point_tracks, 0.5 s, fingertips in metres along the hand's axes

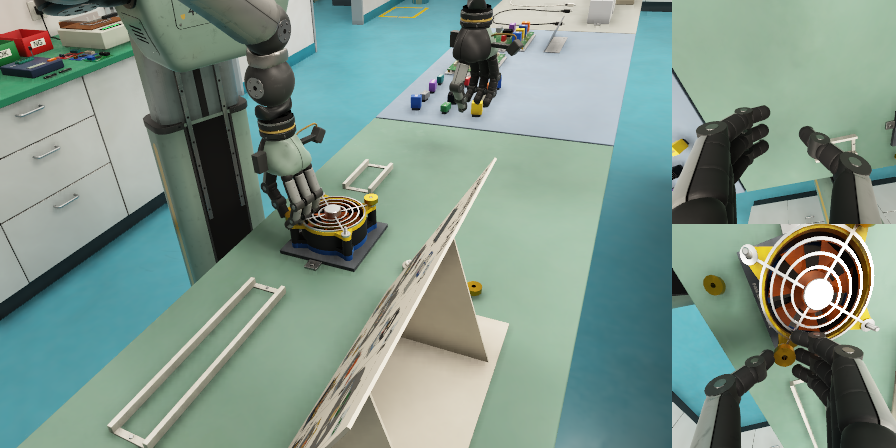R -79 -21 948, 10 85 52, 76 28 -59, 20, tips 0 -19 145, 23 17 146, 0 19 147, -23 16 146. L 277 -256 1112, 7 84 54, -71 41 -56, 35, tips 0 27 145, 23 -25 147, 0 -25 146, -23 -25 146. Base. Camera 573, -8 -84 -54
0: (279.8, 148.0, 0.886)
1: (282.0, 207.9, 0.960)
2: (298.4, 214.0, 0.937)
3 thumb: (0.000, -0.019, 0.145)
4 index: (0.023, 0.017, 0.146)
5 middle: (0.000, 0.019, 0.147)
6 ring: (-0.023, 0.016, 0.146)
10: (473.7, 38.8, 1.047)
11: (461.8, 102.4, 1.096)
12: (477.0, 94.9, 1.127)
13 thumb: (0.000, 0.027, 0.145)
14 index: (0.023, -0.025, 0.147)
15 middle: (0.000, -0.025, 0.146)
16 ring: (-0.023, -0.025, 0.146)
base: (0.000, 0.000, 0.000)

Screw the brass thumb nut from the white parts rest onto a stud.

0: (280.8, 147.9, 0.885)
1: (286.6, 208.5, 0.956)
2: (294.4, 213.3, 0.940)
3 thumb: (0.000, -0.004, 0.139)
4 index: (0.023, 0.010, 0.143)
5 middle: (0.000, 0.005, 0.143)
6 ring: (-0.023, 0.009, 0.143)
10: (473.7, 38.9, 1.047)
11: (461.7, 102.5, 1.096)
12: (477.1, 94.9, 1.127)
14 index: (0.023, -0.024, 0.146)
15 middle: (0.000, -0.025, 0.147)
